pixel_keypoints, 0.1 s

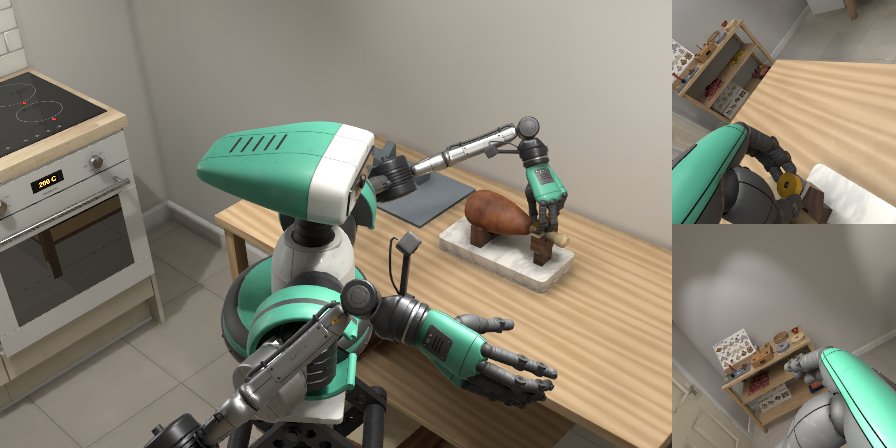R 245 163 1145, 92 14 36, 26 46 -85, 96, tips 15 -12 123, 21 106 124, 4 106 125, -13 107 122, -28 104 102. L 468 1 2037, 6 83 55, -31 -51 80, 19, tips 16 -30 124, 24 -63 125, 6 -64 124, -10 -41 57, -21 -40 52. Base. Camera 1325, -6 -83 -56

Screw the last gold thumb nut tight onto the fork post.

R606674500 L704434499699495497701504502t500496499i500501500m500501500r500500500l500500501 B500500500
